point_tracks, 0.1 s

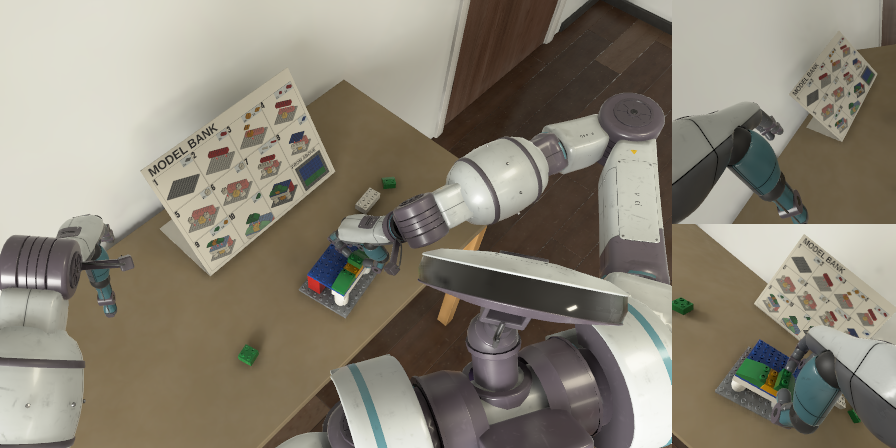R 48 77 1320, 0 55 83, -83 -46 30, 16, tips 24 33 133, 26 83 135, 9 56 78. L -394 80 1035, 0 55 84, 27 80 -53, 119, tips 22 14 152, 30 -130 154, 6 -130 154. Base. Camera 1240, 0 -55 -84
0: (358.8, 228.5, 1.220)
1: (363.9, 262.3, 1.315)
2: (350.1, 254.5, 1.326)
3: (0.024, 0.033, 0.133)
4: (0.026, 0.083, 0.135)
5: (0.009, 0.056, 0.078)
10: (80.3, 232.2, 0.935)
11: (108.0, 305.4, 0.998)
12: (102.0, 236.7, 1.072)
13: (0.022, 0.014, 0.152)
14: (0.030, -0.130, 0.154)
15: (0.006, -0.130, 0.154)
base: (0.000, 0.000, 0.000)

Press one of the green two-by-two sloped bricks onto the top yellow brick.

0: (358.8, 228.6, 1.220)
1: (364.2, 262.6, 1.315)
2: (349.9, 254.4, 1.326)
3: (0.024, 0.032, 0.133)
10: (80.4, 232.2, 0.935)
11: (108.1, 305.4, 0.998)
12: (102.1, 236.7, 1.072)
